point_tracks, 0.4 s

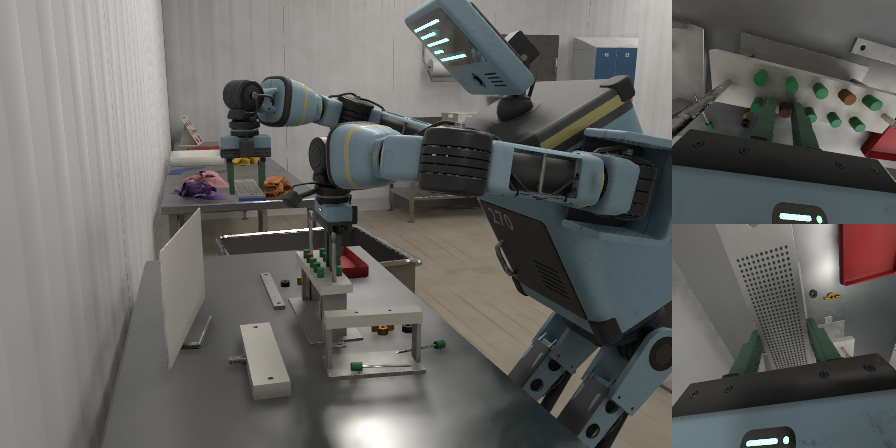R -205 -81 1363, 0 97 22, 97 -6 23, 56. L -6 75 1149, 0 97 22, -24 -22 95, 21. Base. Camera 449, -1 -98 -22
0: (243.8, 134.7, 1.336)
1: (229.0, 188.2, 1.354)
2: (262.3, 186.8, 1.372)
10: (331.8, 200.6, 1.122)
11: (329.7, 258.7, 1.169)
12: (334.7, 264.6, 1.130)
base: (0.000, 0.000, 0.000)

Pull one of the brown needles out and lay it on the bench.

0: (244.0, 134.1, 1.336)
1: (231.4, 187.5, 1.355)
2: (260.2, 186.3, 1.370)
10: (332.2, 198.7, 1.122)
11: (330.7, 257.6, 1.163)
12: (334.4, 261.9, 1.134)
